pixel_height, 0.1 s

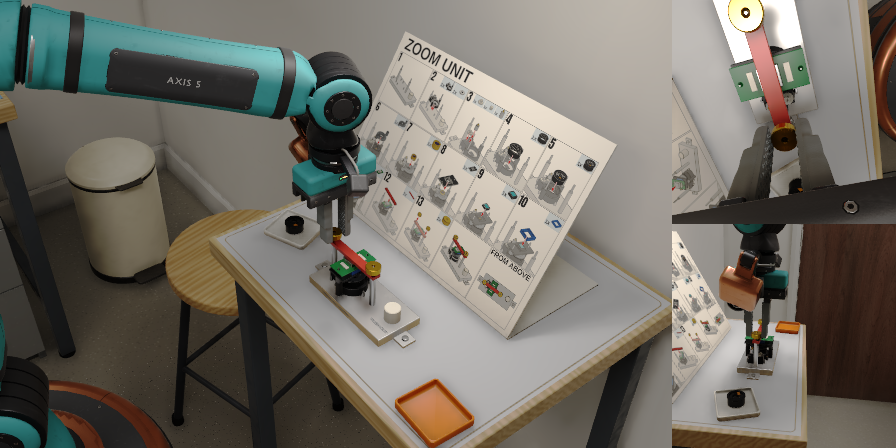R -7 720 901, 0 100 -1, -83 -1 -56, 20. Camera 814, 0 62 79, 100 1 0

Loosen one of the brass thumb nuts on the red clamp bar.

R335227094501423500480
